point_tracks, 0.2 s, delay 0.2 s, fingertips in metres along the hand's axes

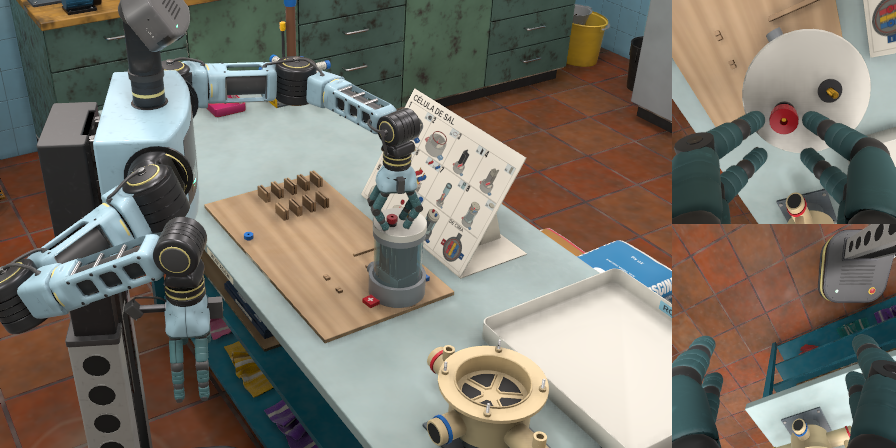R -224 219 1395, 0 84 54, -10 -53 84, 112, tips 19 -66 131, 19 66 131, -19 66 131, -19 -66 131. L 126 -10 1926, -1 85 53, 99 -8 14, 31, tips 19 23 131, 19 -24 131, -19 -23 131, -19 23 131. Base. Camera 1248, 0 -85 -53
0: (185.6, 301.6, 1.330)
1: (190.6, 391.6, 1.339)
2: (193.6, 335.7, 1.450)
3 thumb: (0.019, -0.066, 0.131)
4 index: (0.019, 0.066, 0.131)
5 middle: (-0.019, 0.066, 0.131)
6 ring: (-0.019, -0.066, 0.131)
10: (395.5, 169.7, 1.862)
11: (404.6, 217.5, 1.930)
12: (381.8, 219.4, 1.922)
13 thumb: (0.019, 0.023, 0.131)
14 index: (0.019, -0.024, 0.131)
15 middle: (-0.019, -0.023, 0.131)
16 ring: (-0.019, 0.023, 0.131)
base: (0.000, 0.000, 0.000)

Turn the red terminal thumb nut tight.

0: (185.4, 301.5, 1.331)
1: (190.6, 391.5, 1.339)
2: (193.6, 335.7, 1.450)
10: (401.7, 167.1, 1.871)
11: (403.3, 210.0, 1.955)
12: (396.1, 221.3, 1.915)
13 thumb: (0.019, 0.023, 0.132)
14 index: (0.019, -0.023, 0.131)
16 ring: (-0.019, 0.024, 0.131)
